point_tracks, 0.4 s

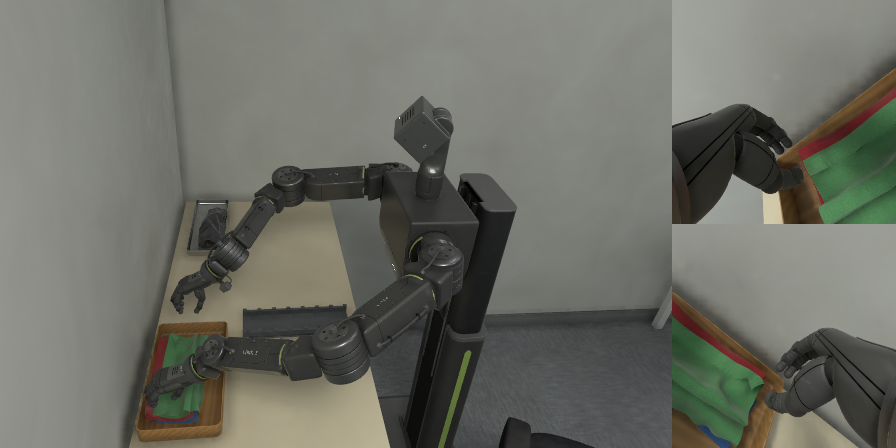R -387 225 1337, -18 86 49, -97 -8 -21, 26, tips 12 20 105, 17 58 105, 4 59 105, -11 59 102, -23 61 92. L -393 395 1169, -30 80 52, 95 18 27, 26, tips 13 -20 104, 17 -59 105, 4 -59 105, -10 -59 102, -23 -61 92. Base. Camera 1069, 7 -85 -52
0: (189.4, 271.5, 1.279)
1: (196.8, 308.8, 1.342)
2: (178.8, 308.0, 1.332)
3: (0.012, 0.020, 0.105)
4: (0.017, 0.058, 0.105)
5: (0.004, 0.059, 0.105)
6: (-0.011, 0.059, 0.102)
7: (-0.023, 0.061, 0.092)
10: (171.5, 360.0, 1.107)
11: (174.8, 395.3, 1.176)
12: (154.0, 393.5, 1.163)
13: (0.013, -0.020, 0.104)
14: (0.017, -0.059, 0.105)
15: (0.004, -0.059, 0.105)
16: (-0.010, -0.059, 0.102)
17: (-0.023, -0.061, 0.092)
base: (0.000, 0.000, 0.000)

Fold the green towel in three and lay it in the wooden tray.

0: (189.4, 271.6, 1.278)
1: (196.8, 308.8, 1.342)
2: (178.6, 308.0, 1.332)
3: (0.012, 0.020, 0.104)
4: (0.018, 0.059, 0.106)
6: (-0.010, 0.058, 0.102)
7: (-0.024, 0.060, 0.092)
10: (173.0, 369.2, 1.124)
11: (173.3, 403.5, 1.191)
12: (152.9, 401.0, 1.178)
13: (0.013, -0.019, 0.104)
14: (0.018, -0.059, 0.105)
16: (-0.010, -0.059, 0.103)
